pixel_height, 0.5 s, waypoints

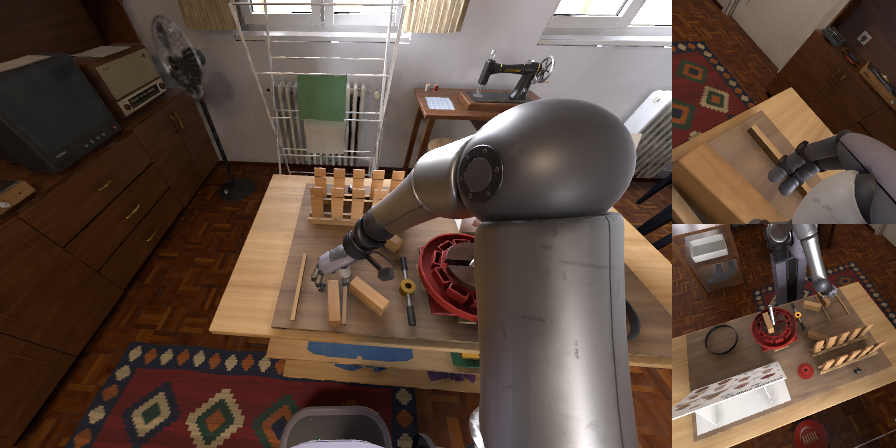R -8 506 263, 1 99 -14, -100 0 -6, 30, tips 12 18 105, 20 61 105, 5 61 105, -8 34 55. Base. Head -1 48. Camera 583, 0 74 67, 100 0 0

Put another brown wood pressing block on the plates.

R333290047500499500508t500496500i500504500m500504500r500500500 B500500500
